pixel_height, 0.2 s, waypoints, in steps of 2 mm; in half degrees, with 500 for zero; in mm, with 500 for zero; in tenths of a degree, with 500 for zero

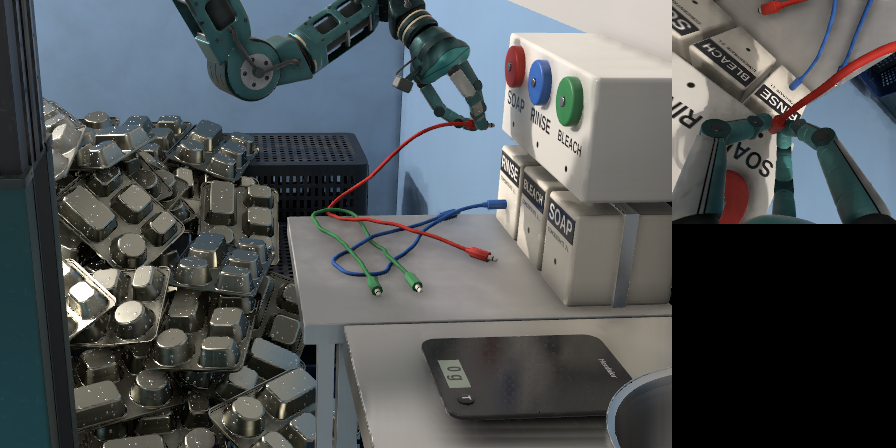R 224 333 1375, 55 84 -3, -20 17 96, 7, tips 0 -24 151, 3 2 152, -7 4 154. Base. Camera 1414, 1 35 94, 100 -2 0

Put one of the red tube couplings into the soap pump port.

R473120540500500500514t500516493i476486480m528484477 B500500500
